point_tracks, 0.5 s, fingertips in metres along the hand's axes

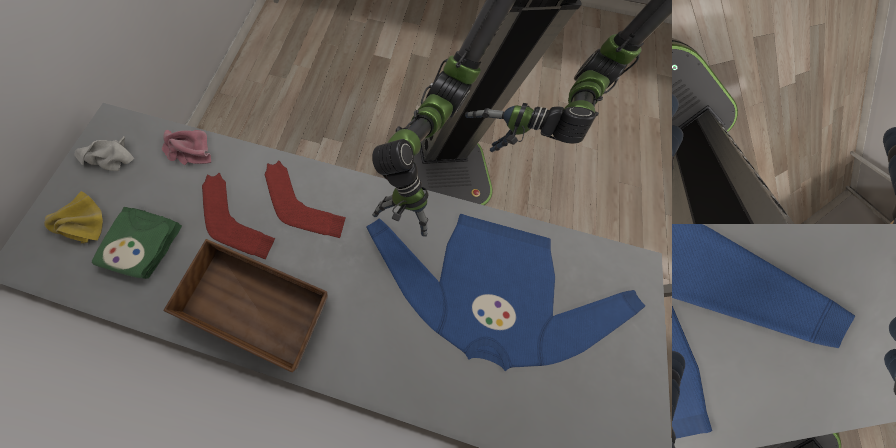R 187 -8 907, -4 52 85, -88 -43 22, 126, tips 0 -75 146, 12 74 147, -12 74 147. L 469 -296 997, -49 3 87, -72 -57 -39, 126, tips 0 75 145, 12 -74 147, -12 -74 147. Base. Camera 1835, 1 -34 -94
0: (409.4, 195.3, 0.805)
1: (423.1, 231.0, 0.891)
2: (376.7, 209.6, 0.924)
3 thumb: (0.000, -0.075, 0.146)
4 index: (0.012, 0.074, 0.147)
5 middle: (-0.012, 0.074, 0.147)
10: (520.2, 118.0, 0.892)
11: (469.6, 113.8, 0.968)
12: (494.3, 145.2, 1.025)
13 thumb: (0.000, 0.075, 0.145)
14 index: (0.012, -0.074, 0.147)
15 middle: (-0.012, -0.074, 0.147)
base: (0.000, 0.000, 0.000)

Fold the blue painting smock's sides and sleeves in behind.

0: (409.6, 195.3, 0.805)
1: (423.3, 231.0, 0.891)
2: (376.8, 209.6, 0.924)
10: (520.4, 118.0, 0.892)
11: (469.7, 113.8, 0.968)
12: (494.4, 145.2, 1.025)
base: (0.131, 0.082, 0.085)
